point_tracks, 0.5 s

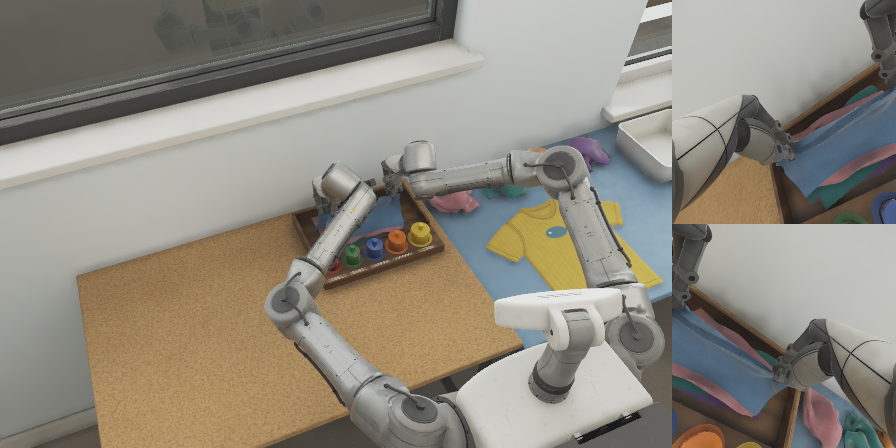R 158 -93 1753, 2 68 73, -38 -67 64, 0, tips 17 43 135, 25 54 136, 8 52 136, -11 51 131. L -13 -42 1709, 1 69 73, 37 67 -64, 0, tips 17 -40 136, 25 -51 135, 5 -51 135, -12 -51 131. Base. Camera 1338, -2 -68 -73
0: (392.7, 158.1, 1.665)
1: (392.3, 192.5, 1.747)
2: (389.2, 188.0, 1.759)
3: (0.017, 0.043, 0.135)
4: (0.025, 0.054, 0.136)
5: (0.008, 0.052, 0.136)
6: (-0.011, 0.051, 0.131)
10: (329.3, 175.4, 1.622)
11: (331.5, 210.0, 1.703)
12: (328.8, 205.3, 1.715)
13: (0.017, -0.040, 0.136)
14: (0.025, -0.051, 0.135)
15: (0.005, -0.051, 0.135)
16: (-0.012, -0.051, 0.131)
base: (0.000, 0.000, 0.000)

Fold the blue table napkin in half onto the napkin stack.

0: (391.8, 158.4, 1.671)
1: (391.3, 192.6, 1.752)
2: (388.2, 188.1, 1.765)
3: (0.023, 0.086, 0.110)
4: (0.019, 0.030, 0.124)
5: (0.006, 0.039, 0.127)
10: (329.1, 175.7, 1.627)
11: (331.2, 210.1, 1.709)
12: (328.6, 205.3, 1.721)
13: (0.024, -0.089, 0.110)
14: (0.018, -0.029, 0.123)
15: (0.005, -0.039, 0.128)
